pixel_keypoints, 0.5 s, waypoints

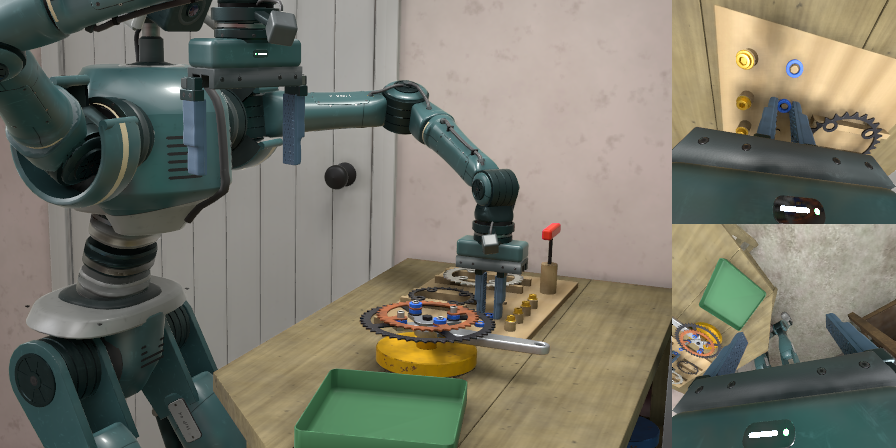R -92 -68 1003, -1 98 21, -74 13 -66, 110. L 258 145 1635, -1 98 20, -90 -10 42, 18. Base. Camera 1339, 1 -98 -20

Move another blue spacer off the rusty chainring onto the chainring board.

R410224501 L655523500636624502666630498 B499500500
